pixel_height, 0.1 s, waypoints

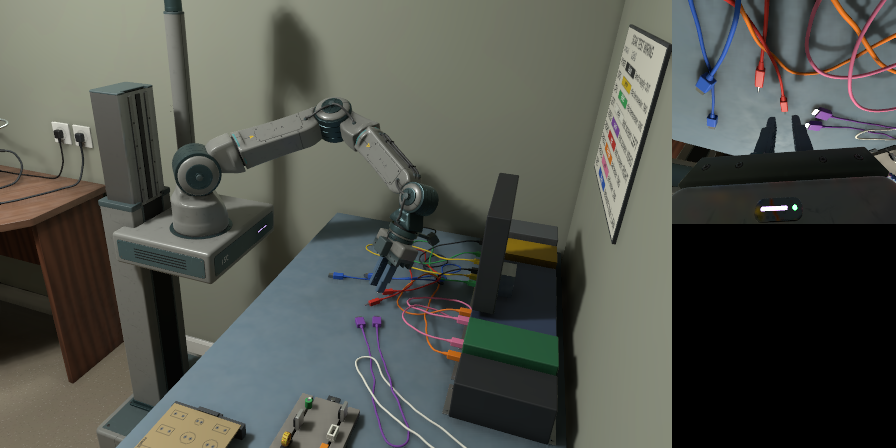R 118 653 1062, -37 92 -15, 41 2 -91, 22. Base. Camera 710, 1 43 90, 100 -3 0

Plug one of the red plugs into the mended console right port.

R376296020500500500500 B500500500
